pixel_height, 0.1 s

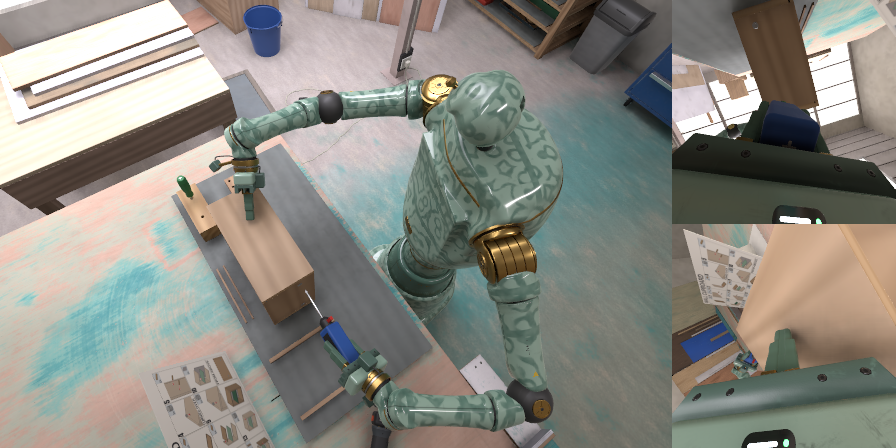R -199 878 462, 4 70 -72, -4 72 70, 0. L 35 936 142, -65 28 71, -73 -50 -47, 42. Base. Camera 1183, 3 89 45, 100 -4 0

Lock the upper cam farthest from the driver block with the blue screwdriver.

R250216296502500499500 L332339249500500500490 B500500500
